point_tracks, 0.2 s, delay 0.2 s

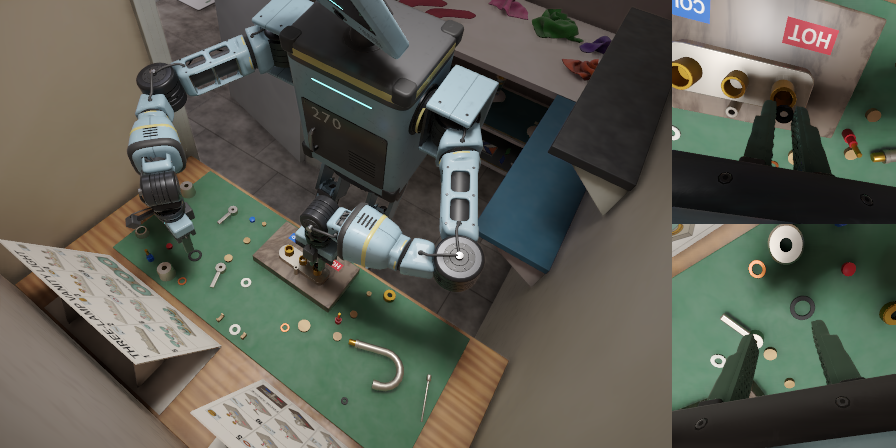R -396 42 1063, -8 58 81, -66 -64 39, 50. L -49 104 1084, -7 59 81, 82 49 -29, 16. Base. Camera 1058, 7 -58 -81
0: (170.4, 211.6, 0.965)
1: (188.9, 248.5, 1.049)
2: (175.2, 230.6, 1.077)
10: (317.9, 236.9, 0.987)
11: (321.9, 265.9, 1.079)
12: (311.0, 258.8, 1.089)
base: (0.000, 0.000, 0.000)

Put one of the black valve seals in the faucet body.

0: (170.6, 211.5, 0.965)
1: (189.1, 248.4, 1.049)
2: (175.4, 230.6, 1.076)
10: (318.1, 238.0, 0.993)
11: (321.0, 266.1, 1.086)
12: (312.0, 260.2, 1.094)
